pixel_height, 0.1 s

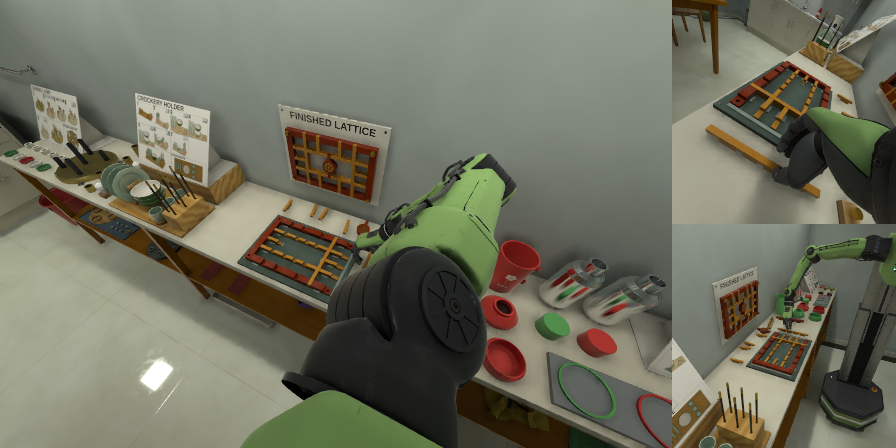R 102 727 480, 1 99 -16, -93 7 35, 22, tips 15 28 124, 23 66 125, 6 65 125, -10 40 66. Base. Head -65 48. Camera 781, 0 74 67, 100 0 0

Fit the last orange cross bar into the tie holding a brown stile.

R364263036510505499499t500499500i500499500m500499500r500500500 B500500500 E501500
